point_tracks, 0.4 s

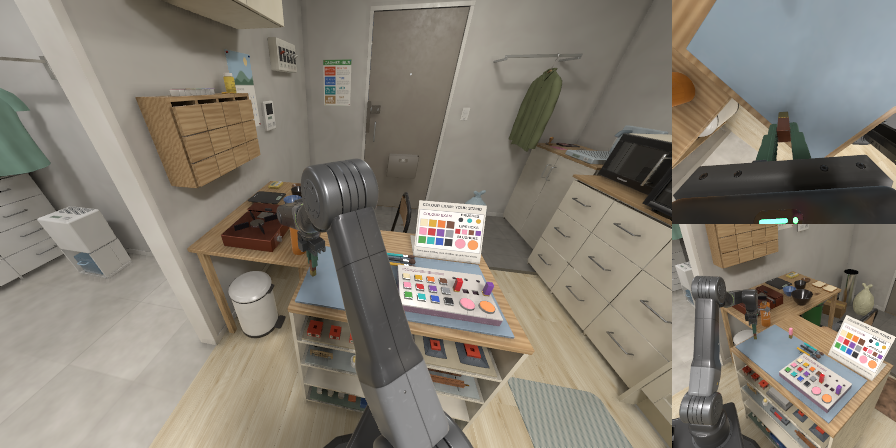R -88 143 839, 0 85 52, 63 41 -66, 17. Base. Camera 639, 0 -85 -52
0: (309.7, 234.6, 0.777)
1: (308.9, 258.6, 0.852)
2: (314.4, 263.7, 0.827)
base: (0.000, 0.000, 0.000)

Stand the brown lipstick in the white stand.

0: (312.9, 231.6, 0.767)
1: (313.2, 257.2, 0.837)
2: (316.2, 260.0, 0.823)
